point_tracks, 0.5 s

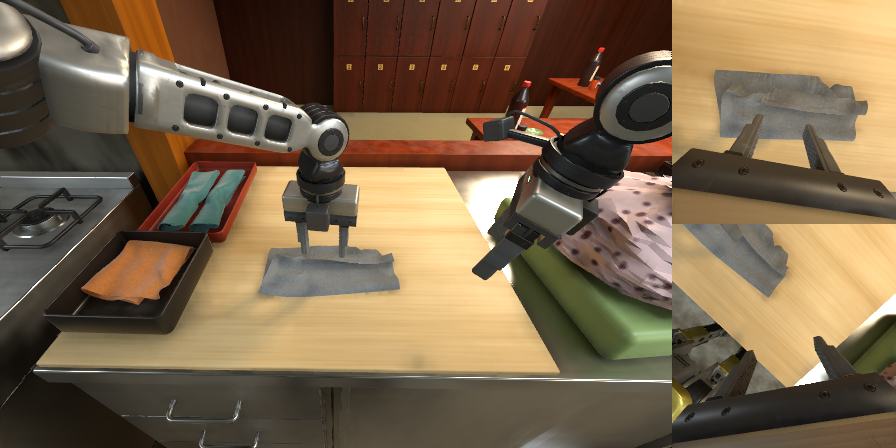R 212 33 384, -20 66 73, 56 -53 64, 80. L -22 41 500, 0 76 65, 99 8 -10, 55. Base. Head 0 40. Camera 415, 0 -77 -64
0: (560.3, 179.2, 0.297)
1: (482.8, 270.7, 0.353)
2: (498.2, 227.2, 0.416)
10: (320.5, 189.4, 0.422)
11: (344.0, 248.3, 0.496)
12: (301.8, 244.5, 0.503)
base: (0.000, 0.000, 0.000)
head: (0.000, 0.697)

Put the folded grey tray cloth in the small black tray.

0: (580.5, 178.3, 0.285)
1: (495.5, 271.8, 0.342)
2: (512.5, 228.5, 0.404)
10: (324.0, 189.5, 0.425)
11: (346.8, 246.4, 0.502)
12: (304.3, 246.5, 0.502)
